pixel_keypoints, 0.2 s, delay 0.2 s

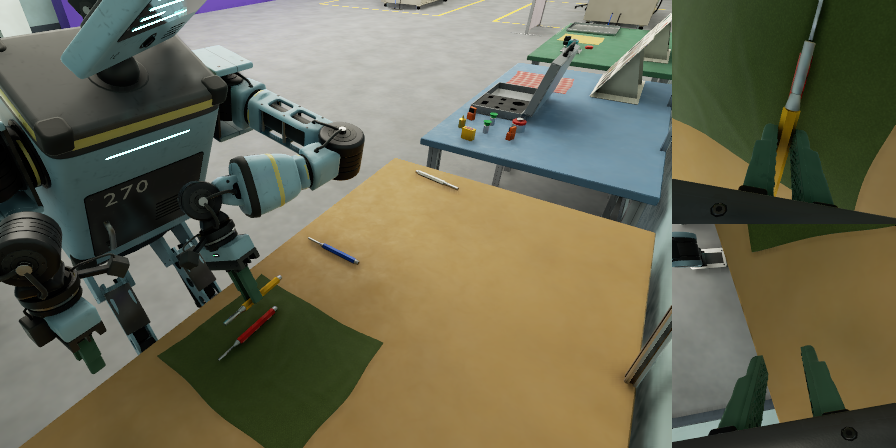R -372 200 620, 1 82 57, 82 33 -48, 31. L -163 139 801, 39 87 29, -72 9 69, 13. Base. Camera 1438, -1 -81 -58

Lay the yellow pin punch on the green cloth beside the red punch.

R222612500245685500262709500 L375565499402643490408643501 B500500500
